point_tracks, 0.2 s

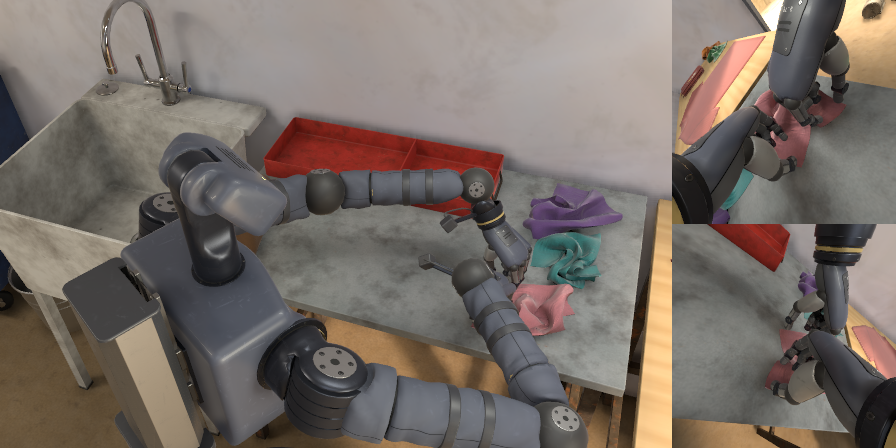R 295 176 1413, 5 74 67, 57 -57 59, 17, tips 15 24 124, 15 69 125, 6 44 74, -10 40 66, -22 39 60. L 348 123 1464, 5 73 69, -66 -49 57, 16, tips 15 -25 124, 16 -69 125, 6 -44 74, -10 -40 66, -21 -39 60. Base. Camera 1141, -6 -73 -68
0: (486.1, 268.4, 1.332)
1: (476.2, 315.6, 1.402)
2: (484.3, 303.9, 1.424)
3: (0.015, 0.024, 0.124)
4: (0.015, 0.069, 0.125)
5: (0.006, 0.044, 0.074)
6: (-0.010, 0.040, 0.066)
7: (-0.022, 0.039, 0.060)
10: (507.4, 241.2, 1.381)
11: (493.8, 276.9, 1.474)
12: (507.5, 286.2, 1.454)
13: (0.015, -0.025, 0.124)
14: (0.016, -0.069, 0.125)
15: (0.006, -0.044, 0.074)
16: (-0.010, -0.040, 0.066)
17: (-0.021, -0.039, 0.060)
base: (0.000, 0.000, 0.000)

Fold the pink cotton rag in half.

0: (486.0, 268.2, 1.332)
1: (476.1, 315.5, 1.401)
2: (484.3, 303.7, 1.423)
5: (0.006, 0.044, 0.075)
7: (-0.021, 0.040, 0.059)
10: (507.1, 240.9, 1.381)
11: (493.4, 276.5, 1.474)
12: (507.7, 286.1, 1.453)
13: (0.015, -0.024, 0.124)
14: (0.015, -0.070, 0.125)
15: (0.006, -0.044, 0.075)
16: (-0.010, -0.040, 0.067)
